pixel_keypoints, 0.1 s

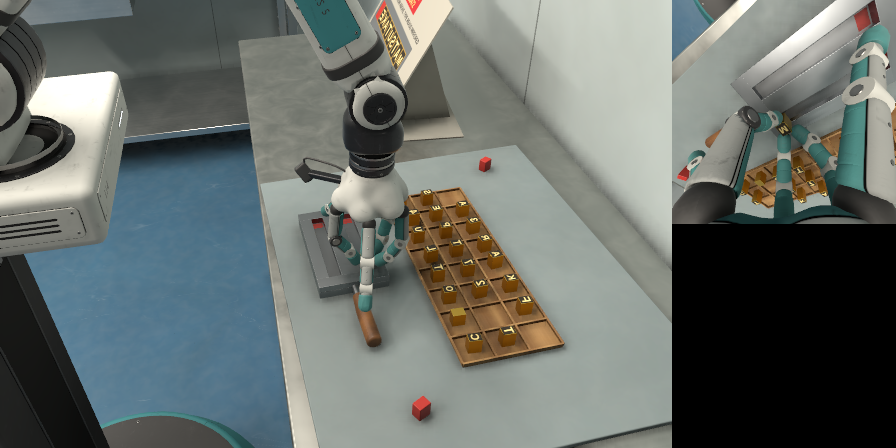R 46 43 921, -1 79 61, 97 -15 20, 18, tips 0 -16 147, 107 -35 135, 10 14 147, -10 14 147, -109 -36 132. Base. Camera 656, -4 -79 -61

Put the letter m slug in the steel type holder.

R533447503523550504538547501t500503499i503499497m499498499r501499499l499500499 B500500500
